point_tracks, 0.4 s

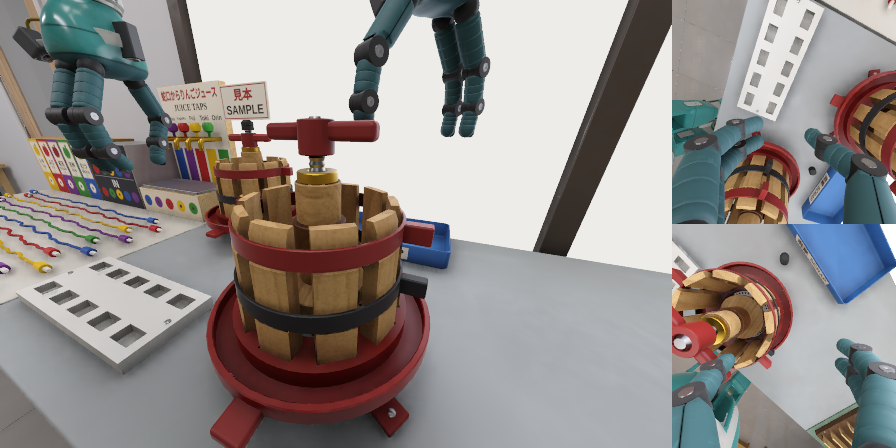R 80 -101 222, 0 92 39, 87 -19 45, 112, tips 0 -64 146, 12 65 147, -12 65 147. L -254 -87 286, 1 93 38, 6 -38 92, 45, tips 0 31 145, 12 -30 147, -12 -31 147. Base. Head 30 23. Camera 248, 0 -92 -38
0: (437.0, -47.9, 0.175)
1: (361.4, 119.9, 0.192)
2: (457.8, 121.3, 0.252)
3: (0.000, -0.064, 0.146)
4: (0.012, 0.065, 0.147)
5: (-0.012, 0.065, 0.147)
10: (97.2, 38.7, 0.240)
11: (156.1, 152.7, 0.316)
12: (110.6, 157.8, 0.256)
13: (0.000, 0.031, 0.145)
14: (0.012, -0.030, 0.147)
15: (-0.012, -0.031, 0.147)
base: (0.000, 0.000, 0.000)
head: (0.515, 0.393)

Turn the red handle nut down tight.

0: (360.1, -72.8, 0.151)
1: (280.7, 121.9, 0.166)
2: (409.4, 123.4, 0.227)
3: (0.000, -0.065, 0.145)
10: (96.8, 39.8, 0.241)
11: (155.5, 153.5, 0.316)
12: (110.0, 158.7, 0.256)
13: (0.000, 0.032, 0.145)
14: (0.012, -0.031, 0.147)
head: (0.516, 0.393)
